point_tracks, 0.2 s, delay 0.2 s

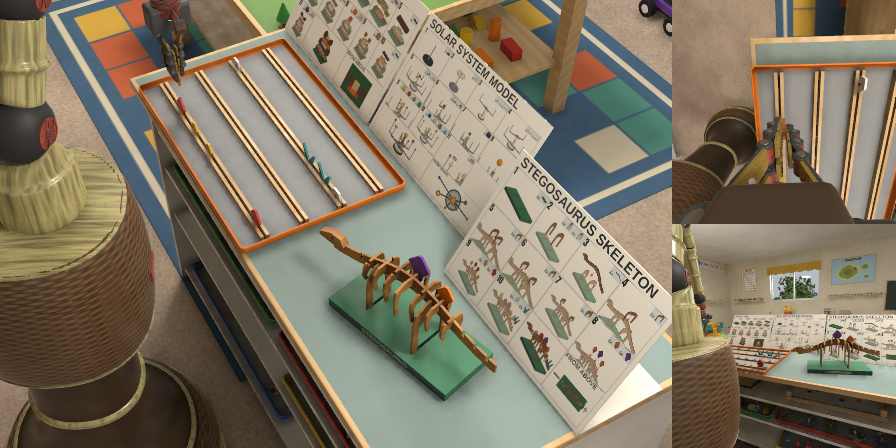R -359 -348 2145, 1 67 74, 87 -37 33, 4. Camera 1466, -1 -67 -74
0: (168.0, 23.9, 2.056)
1: (170.4, 69.7, 2.141)
2: (180.3, 66.3, 2.149)

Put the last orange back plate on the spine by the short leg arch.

0: (193.0, 39.5, 1.988)
1: (195.4, 86.2, 2.073)
2: (203.8, 83.1, 2.080)
